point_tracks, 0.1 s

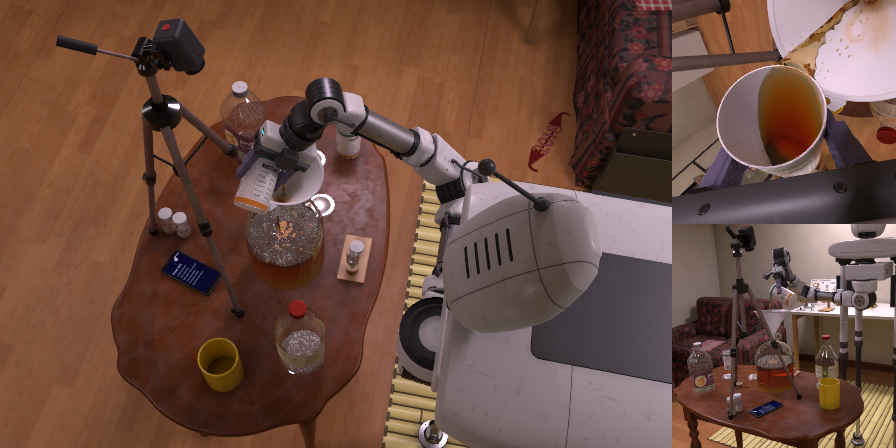R -150 -90 1408, -59 57 58, 80 31 51, 65. Base. Camera 1639, 0 -51 -86
0: (291.9, 137.6, 1.339)
1: (238.8, 169.1, 1.386)
2: (276.3, 184.1, 1.430)
base: (0.000, 0.000, 0.000)

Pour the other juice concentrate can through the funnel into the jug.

0: (292.9, 137.1, 1.342)
1: (241.7, 169.9, 1.390)
2: (274.7, 183.7, 1.428)
